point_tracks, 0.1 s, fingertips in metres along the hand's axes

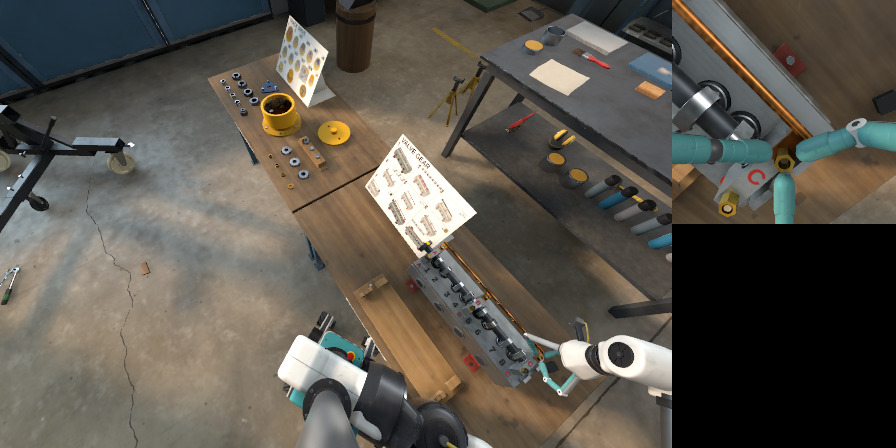R 583 393 741, 0 45 89, 75 59 -30, 20, tips 0 -16 167, 14 8 168, -14 8 167. Base. Camera 1016, -1 -45 -89
0: (566.9, 357.8, 0.634)
1: (526.8, 351.6, 0.747)
2: (540.2, 361.8, 0.735)
3 thumb: (0.000, -0.016, 0.167)
4 index: (0.014, 0.008, 0.168)
5 middle: (-0.014, 0.008, 0.167)
base: (0.000, 0.000, 0.000)

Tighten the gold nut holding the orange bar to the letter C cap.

0: (567.5, 358.4, 0.633)
1: (526.9, 356.5, 0.741)
2: (540.7, 357.3, 0.740)
